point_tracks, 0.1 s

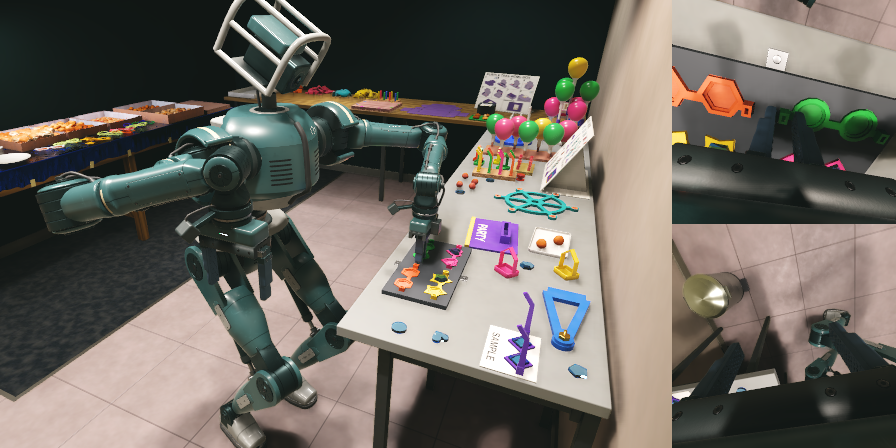R -169 104 792, -1 91 42, -90 -19 39, 100. L 233 87 1264, -1 91 42, 43 -37 82, 20. Base. Camera 1349, 1 -91 -42
0: (231.4, 219.9, 0.742)
1: (266.7, 291.5, 0.768)
2: (210.2, 275.0, 0.816)
10: (423.3, 214.7, 1.214)
11: (421.4, 251.4, 1.280)
12: (417.4, 257.6, 1.247)
base: (0.000, 0.000, 0.000)

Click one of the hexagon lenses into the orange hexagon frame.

0: (231.3, 219.9, 0.742)
1: (266.7, 291.4, 0.768)
2: (210.2, 275.0, 0.816)
10: (425.2, 203.8, 1.212)
11: (423.2, 241.1, 1.278)
12: (419.4, 247.1, 1.245)
